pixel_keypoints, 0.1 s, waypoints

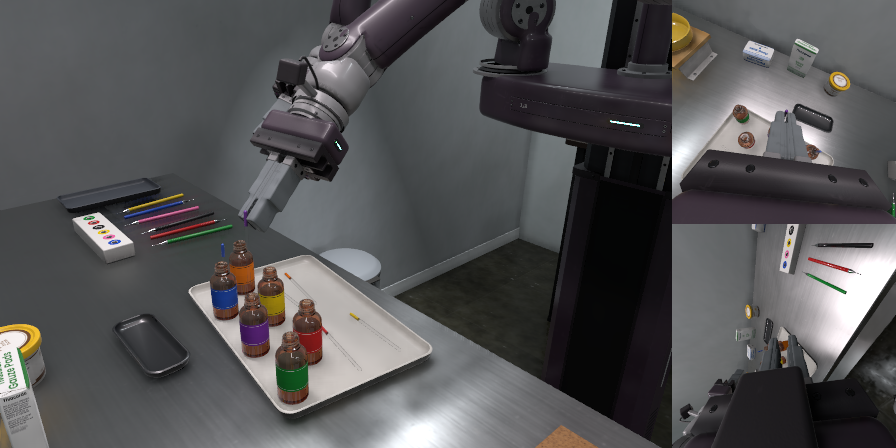R -114 -142 898, -57 77 -28, 16 44 88, 14. L -87 -9 601, -47 84 -27, -79 -27 54, 3. Camera 1252, -1 -92 -40

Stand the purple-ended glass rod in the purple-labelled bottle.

R473292500427360500432378500 L472360504414486499427492503
